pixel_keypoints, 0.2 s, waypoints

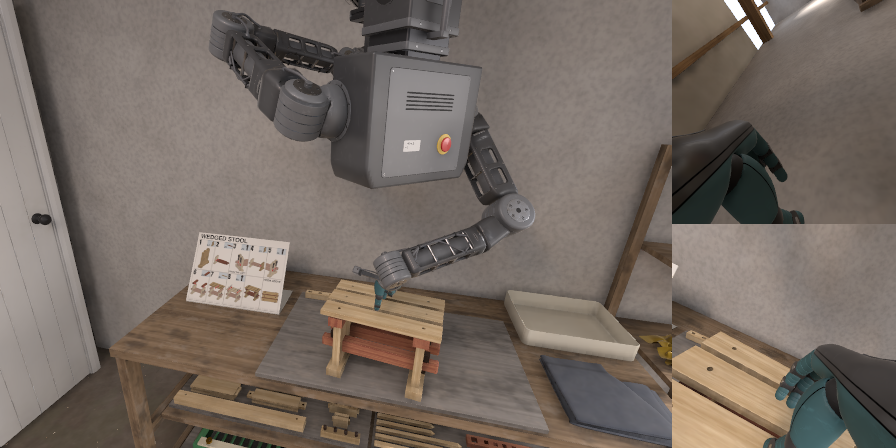R 128 223 1002, -13 85 51, 33 -45 83, 41, tips 15 18 125, 24 74 125, 6 74 125, -10 40 66. L 166 -582 1205, 22 -33 92, -88 34 33, 22, tips 16 -21 124, 15 -72 125, 7 -43 74, -10 -40 66. Base. Camera 842, 4 -94 -34

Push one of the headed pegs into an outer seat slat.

R547551551538606550542591541t500505500i500496500m500496500r500500500 L542246500540257500551248500 B500500500
